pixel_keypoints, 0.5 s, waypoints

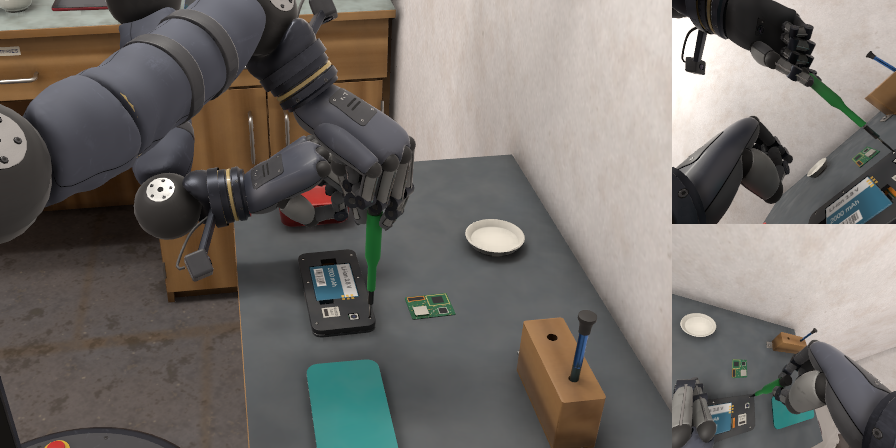R 37 -9 853, 3 84 54, 92 19 -35, 2, tips 16 35 124, 16 59 125, 6 45 63, -10 43 56, -22 42 50. L 36 -23 984, 85 30 43, -50 68 53, 0, tips 21 -44 80, 18 -48 125, 6 -43 74, -10 -40 67, -22 -39 60. Base. Camera 1489, -1 -83 -56

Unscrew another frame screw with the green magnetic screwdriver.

R536314500528480500545485501t504526489i505475488r500499500l500500500 L437417500t500500499i500500500m500500500r500500500l500500500 B500500500
